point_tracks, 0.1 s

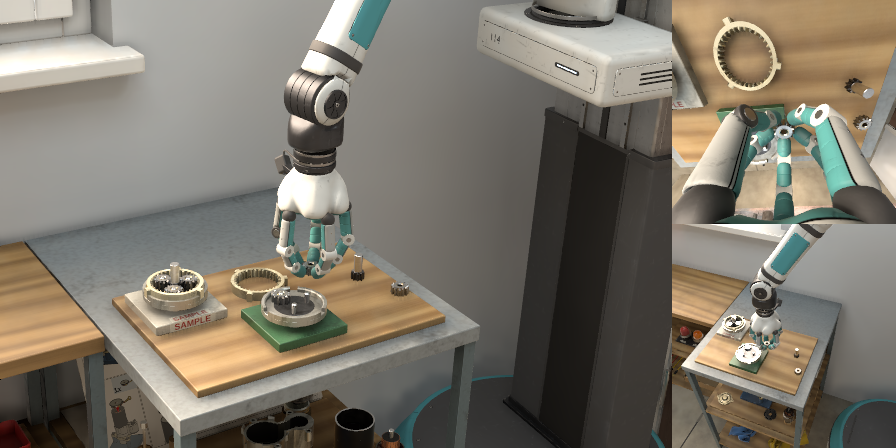R -36 57 1613, -4 91 42, 90 22 -38, 23, tips 0 -19 147, 19 -6 146, 12 16 146, -11 16 146, -19 -6 146. Camera 812, 4 -91 -42
0: (312.6, 185.8, 1.562)
1: (296.4, 259.0, 1.621)
2: (323.1, 266.0, 1.604)
3: (0.000, -0.019, 0.147)
4: (0.019, -0.006, 0.146)
5: (0.012, 0.016, 0.146)
6: (-0.011, 0.016, 0.146)
7: (-0.019, -0.006, 0.146)

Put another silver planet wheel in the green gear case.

0: (303.5, 194.9, 1.513)
1: (291.7, 271.5, 1.568)
2: (310.1, 276.0, 1.559)
3: (0.000, -0.016, 0.145)
4: (0.017, -0.005, 0.145)
5: (0.009, 0.013, 0.144)
6: (-0.010, 0.014, 0.144)
7: (-0.015, -0.005, 0.144)
